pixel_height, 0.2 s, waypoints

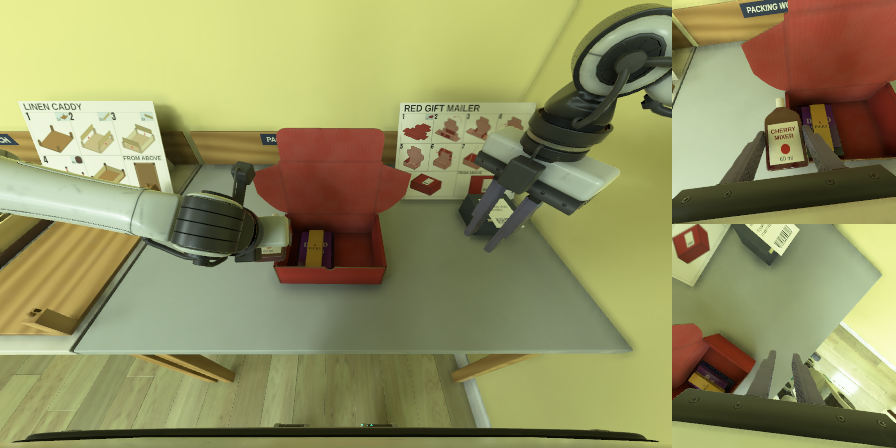R 256 305 246, 0 100 -1, 50 -1 -86, 30. L -147 394 312, -4 82 58, 100 0 6, 68. Base. Head 0 48. Camera 527, 0 74 67, 100 0 0

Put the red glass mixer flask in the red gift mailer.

R482235223500500500500 L294236135500503500494 B500500500 E500500
